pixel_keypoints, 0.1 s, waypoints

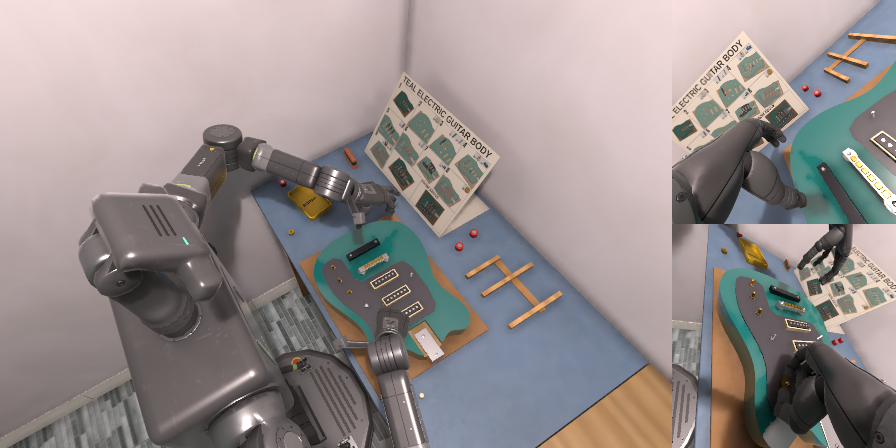R 122 276 1027, 8 54 84, 16 -84 52, 3, tips 16 34 106, 19 59 107, 6 45 63, -10 42 56, -22 42 51. L 107 -18 1114, 8 54 84, -90 40 -17, 79, tips 16 2 125, 21 -92 126, 4 -92 126, -16 -136 106, -28 -60 108. Base. Camera 1890, -9 -54 -84

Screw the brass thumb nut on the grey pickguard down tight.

R548637500547666502547657498t503513494i503486492m500500501r499500501l501500500 L538449500524499500552479500t500500500m500500500r500500500l500499500 B500500500
